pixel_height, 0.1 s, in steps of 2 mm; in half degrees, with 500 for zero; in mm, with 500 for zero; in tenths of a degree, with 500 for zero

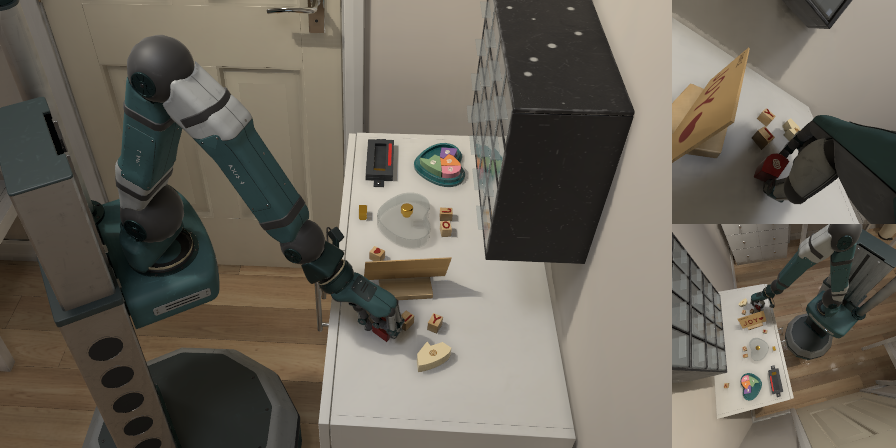R 60 1037 785, 14 99 0, 87 -12 -47, 21, tips 15 21 124, 15 70 125, 6 44 71. Base. Camera 1855, -2 70 71, 100 2 0

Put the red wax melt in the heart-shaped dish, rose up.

R377330409512517492496t500503500i500498500m500500500 B500500500
